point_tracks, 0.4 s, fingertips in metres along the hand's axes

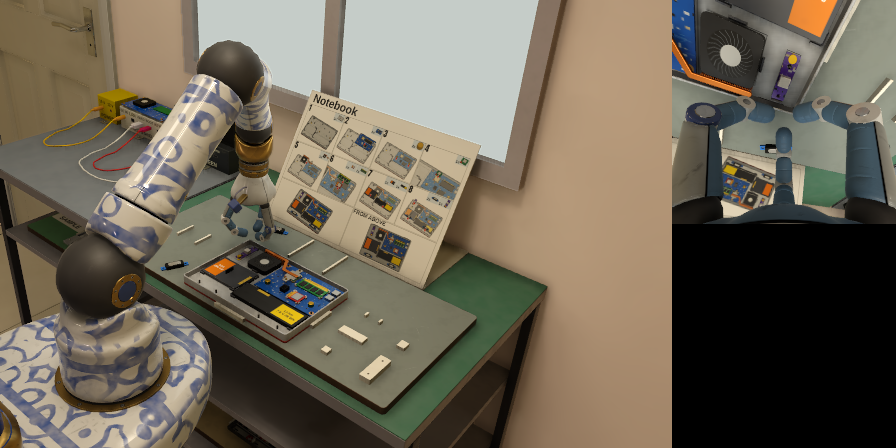R -175 24 1444, -7 86 50, -67 -41 62, 22, tips 0 -19 133, 16 9 133, -16 9 133. Base. Camera 812, 7 -86 -50
0: (252.7, 183.6, 1.384)
1: (258.2, 238.4, 1.431)
2: (246.5, 230.1, 1.457)
3 thumb: (0.000, -0.019, 0.133)
4 index: (0.016, 0.009, 0.133)
5 middle: (-0.016, 0.009, 0.133)
base: (0.000, 0.000, 0.000)

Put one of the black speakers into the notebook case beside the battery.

0: (268.4, 169.8, 1.445)
1: (269.4, 223.6, 1.488)
2: (265.2, 214.3, 1.522)
4 index: (0.017, 0.009, 0.133)
